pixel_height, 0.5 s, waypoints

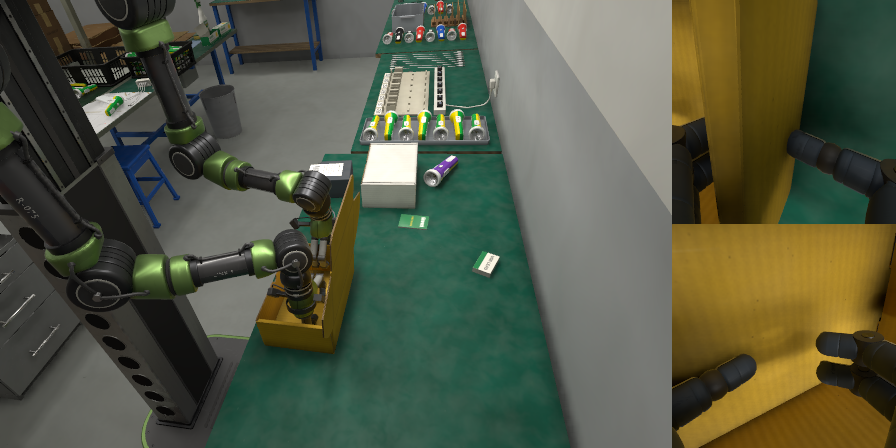R -129 780 648, 13 87 48, 17 -49 85, 40, tips 0 -28 128, 12 30 131, -12 30 130. L -116 770 786, -8 95 -31, 21 32 92, 7, tips 0 9 125, 12 -15 132, -12 -15 132. Base. Camera 796, -7 63 78, 99 11 0

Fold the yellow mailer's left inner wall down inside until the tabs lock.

R316308005500500500519t500479507i500500500m500500500 L323267006494498501493t500497499i500508496m500508495 B500500500
